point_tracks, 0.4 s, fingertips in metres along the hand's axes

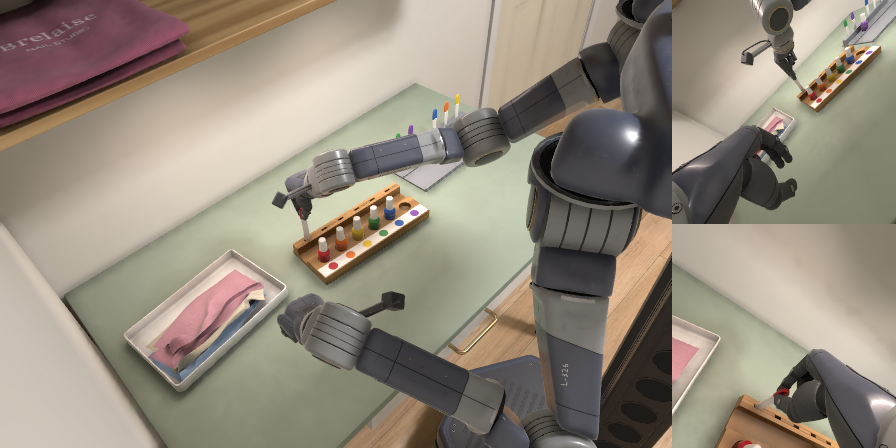R -73 -24 1131, 3 65 76, -56 -62 55, 0, tips 15 41 124, 16 55 126, 7 45 63, -10 43 56, -22 42 51. L -30 194 860, 4 66 75, 47 65 -59, 21, tips 15 -28 124, 23 -65 125, 6 -65 125, -10 -40 66, -21 -39 59. Base. Camera 895, -8 -71 -70
0: (297.1, 172.8, 1.040)
1: (304.1, 214.9, 1.126)
2: (299.4, 209.4, 1.137)
3 thumb: (0.015, 0.041, 0.124)
4 index: (0.016, 0.055, 0.126)
5 middle: (0.007, 0.045, 0.063)
6 ring: (-0.010, 0.043, 0.056)
7 little: (-0.022, 0.042, 0.051)
10: (312.1, 299.5, 0.769)
11: (323.0, 348.1, 0.847)
12: (311.8, 328.7, 0.872)
13 thumb: (0.015, -0.028, 0.124)
14 index: (0.023, -0.065, 0.125)
15 middle: (0.006, -0.065, 0.125)
16 ring: (-0.010, -0.040, 0.066)
17 little: (-0.021, -0.039, 0.059)
base: (0.000, 0.000, 0.000)

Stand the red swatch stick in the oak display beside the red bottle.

0: (296.9, 173.7, 1.042)
1: (303.9, 215.6, 1.128)
2: (299.2, 210.0, 1.139)
3 thumb: (0.020, 0.061, 0.116)
4 index: (0.020, 0.033, 0.116)
5 middle: (0.007, 0.045, 0.064)
7 little: (-0.021, 0.042, 0.051)
10: (312.0, 299.5, 0.769)
11: (323.0, 348.1, 0.847)
12: (311.8, 328.7, 0.872)
14 index: (0.024, -0.066, 0.125)
